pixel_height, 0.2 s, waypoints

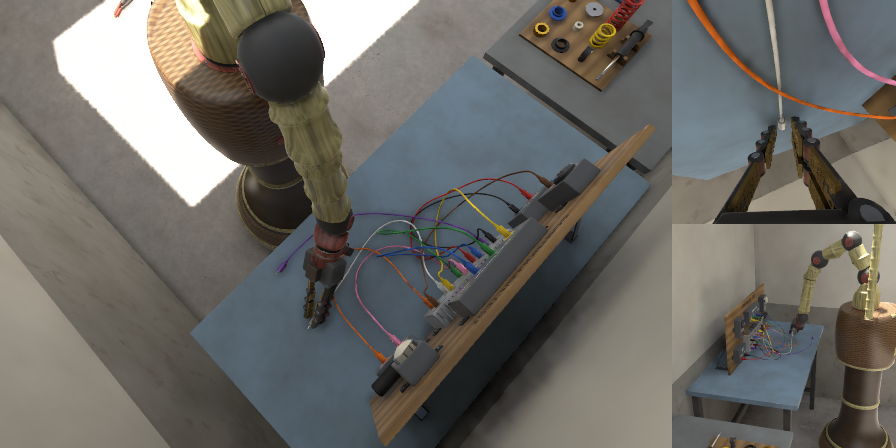R -93 1015 51, -21 66 -72, 77 -33 -54, 24. Base. Camera 1046, -4 96 27, 100 4 0

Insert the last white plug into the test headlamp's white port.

R313313024500500499476 B500500500
